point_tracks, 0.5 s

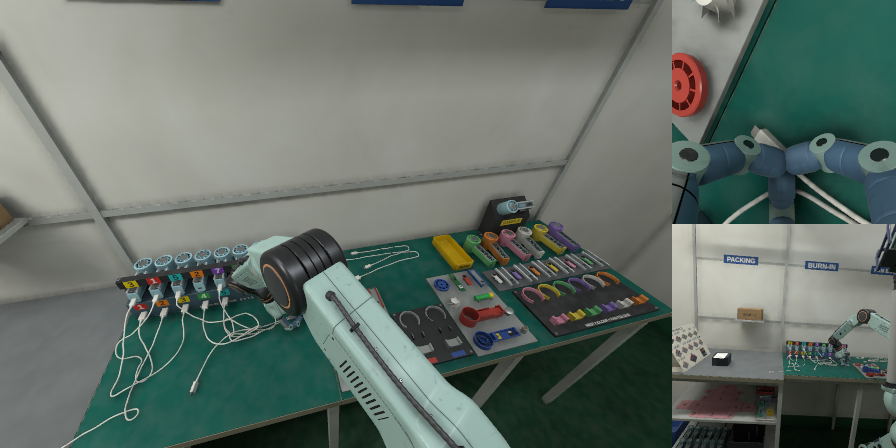R -108 292 825, 50 62 60, -84 52 16, 1, tips 0 -6 132, 7 4 133, -10 4 134. Base. Camera 731, 0 -81 -59
0: (276.8, 298.1, 0.753)
1: (303.6, 313.7, 0.823)
2: (298.3, 316.7, 0.826)
3: (0.000, -0.006, 0.132)
4: (0.007, 0.004, 0.133)
5: (-0.010, 0.004, 0.134)
base: (0.000, 0.000, 0.000)

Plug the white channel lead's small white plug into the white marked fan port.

0: (268.3, 293.3, 0.733)
1: (296.4, 309.7, 0.803)
2: (291.2, 312.7, 0.807)
3: (0.000, -0.001, 0.129)
4: (-0.001, -0.001, 0.127)
5: (0.000, 0.001, 0.127)
